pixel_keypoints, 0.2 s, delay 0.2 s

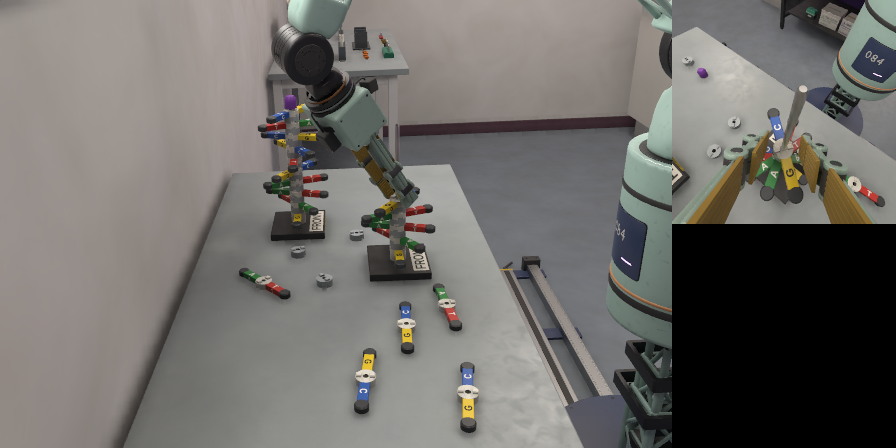R 116 -66 1291, 51 62 60, 52 33 -79, 50. Camera 645, -4 -91 -41

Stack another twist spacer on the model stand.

R516368482534427485558441487
